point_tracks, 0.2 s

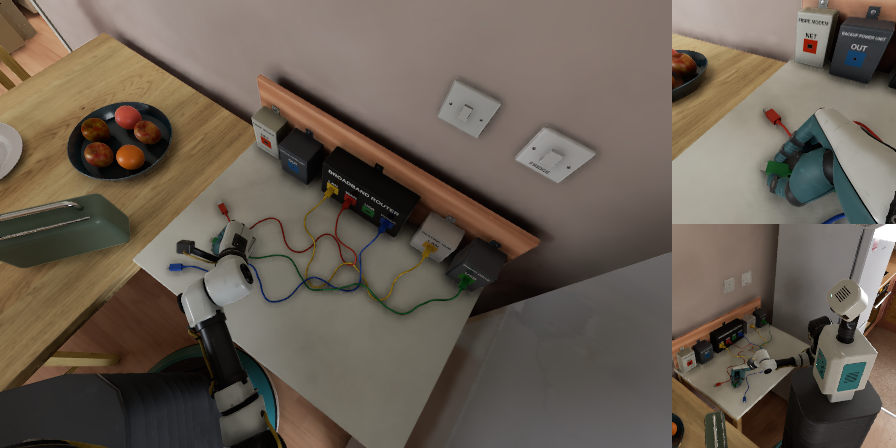R -289 37 810, -60 11 79, 38 -83 40, 9, tips 15 25 124, 17 53 126, 6 44 74, -10 40 66, -22 39 59. Base. Camera 787, 7 -41 -91
0: (236.8, 233.7, 0.715)
1: (216.6, 242.7, 0.804)
2: (222.6, 232.9, 0.816)
3: (0.015, 0.025, 0.124)
4: (0.017, 0.053, 0.126)
5: (0.006, 0.044, 0.074)
6: (-0.010, 0.040, 0.066)
7: (-0.022, 0.039, 0.059)
base: (0.000, 0.000, 0.000)

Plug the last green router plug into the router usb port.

0: (236.8, 233.8, 0.715)
1: (217.5, 241.3, 0.807)
2: (221.7, 234.5, 0.815)
3: (0.015, 0.033, 0.123)
4: (0.017, 0.049, 0.124)
5: (0.006, 0.044, 0.071)
6: (-0.010, 0.040, 0.063)
7: (-0.021, 0.039, 0.057)
